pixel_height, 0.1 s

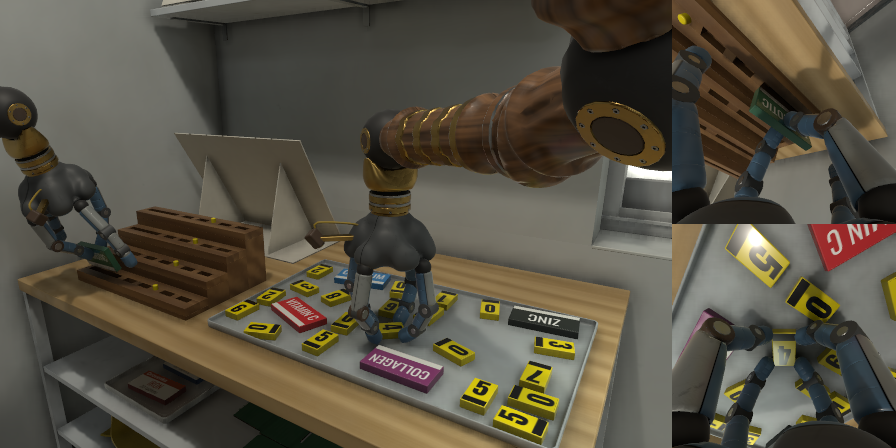R 73 356 657, 0 100 0, 66 0 75, 44, tips 0 -32 178, 31 1 178, 1 32 177, -31 -1 178. L -481 294 876, 16 93 34, -51 38 -77, 7, tips 0 13 179, 116 0 176, 0 -13 180, -115 0 177. Base. Camera 377, -1 28 96, 100 2 0

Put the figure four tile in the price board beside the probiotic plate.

R387323021500500500485t500504498i495498498m498496499r505501498 L091246082500500500493t500493496i500500500m500510494r500500500 B500500500
